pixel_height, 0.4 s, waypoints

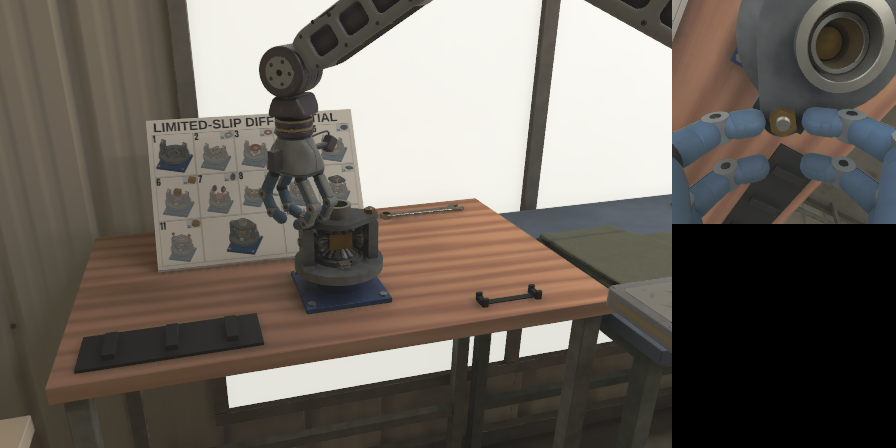R -69 358 904, 0 100 0, 74 0 -67, 23, tips 18 -20 131, 18 20 131, -18 19 131, -18 -19 130. Base. Camera 496, -1 37 93, 100 2 0

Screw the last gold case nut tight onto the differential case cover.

R297223139500489500501t500500500i500500500m500500500r500500500 B500500500
